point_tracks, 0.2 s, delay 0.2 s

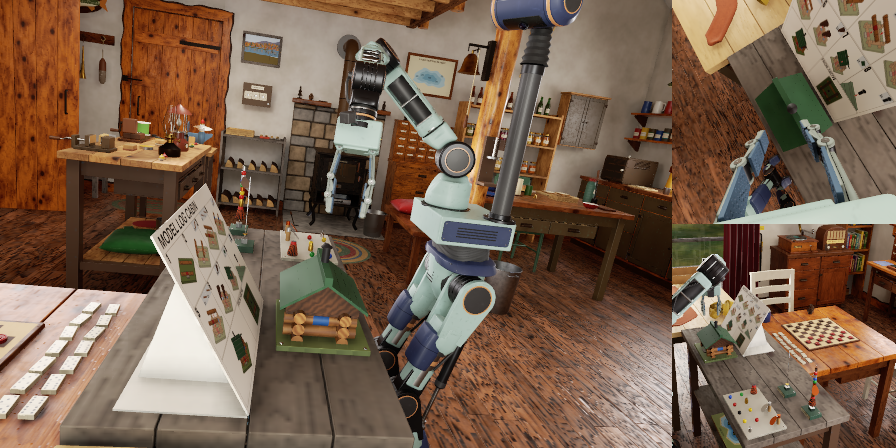R 23 -38 995, -17 98 -6, -98 -16 11, 58. Base. Camera 457, 14 -96 -23
0: (355.2, 149.7, 1.002)
1: (364.0, 207.8, 0.991)
2: (327.8, 202.0, 0.999)
base: (0.000, 0.000, 0.000)

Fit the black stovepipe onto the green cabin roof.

0: (367.4, 138.4, 1.030)
1: (379.0, 195.2, 1.018)
2: (338.3, 189.0, 1.027)
